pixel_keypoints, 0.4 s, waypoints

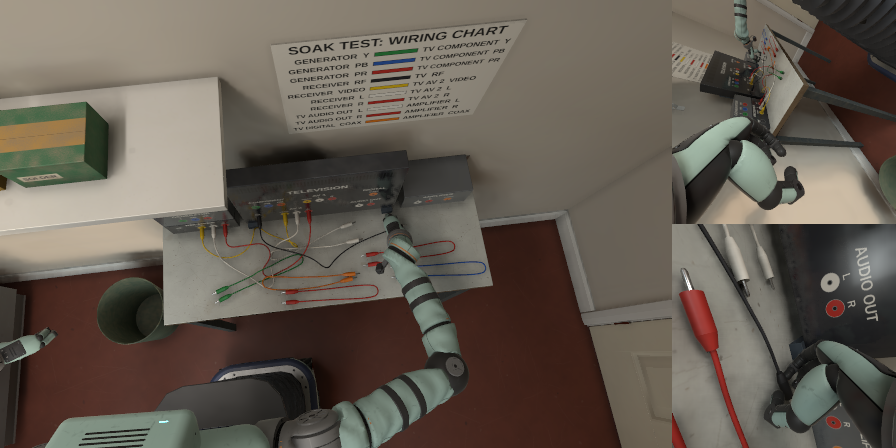R 176 15 1264, 37 10 92, -39 -89 26, 8, tips 14 25 90, 15 55 91, 5 36 62. L -698 267 1059, -17 -10 98, -91 39 -11, 8, tips 15 -24 91, 15 -54 92, 6 -36 62. Base. Camera 1218, 0 -28 -96

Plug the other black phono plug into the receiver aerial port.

R549500501561512502559502500t500503500i500495500m500500500 L181695500201670500216660501t500500500i500501500m500500500 B500500500
